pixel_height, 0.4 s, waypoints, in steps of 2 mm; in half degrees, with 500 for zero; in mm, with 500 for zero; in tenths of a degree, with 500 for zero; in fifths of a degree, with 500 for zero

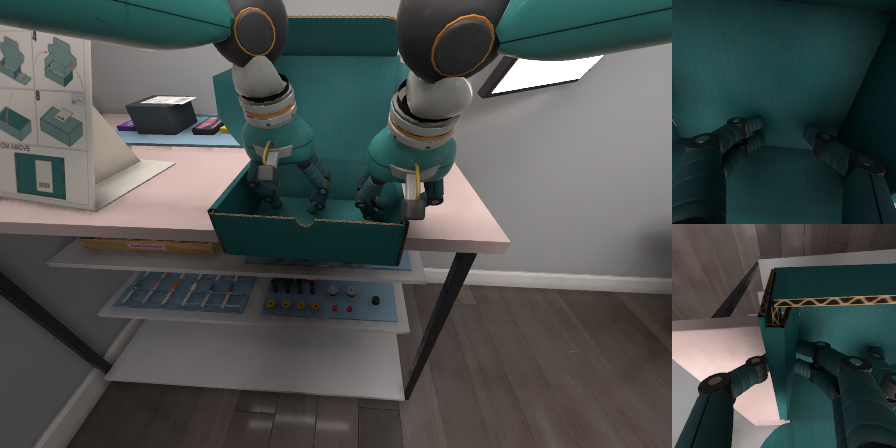R 82 212 305, 3 91 41, -100 0 7, 14, tips 0 -14 143, 12 19 145, -12 16 145. L -67 226 351, 5 97 25, -100 4 7, 42, tips 0 30 145, 12 -29 146, -12 -29 147. Base. Head 0 38. Camera 1048, 0 61 79, 100 0 0

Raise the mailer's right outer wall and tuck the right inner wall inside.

R394210417499501500486t500518492i500482494m500480492 L293209403499500502514t500503500i500476504m500500500
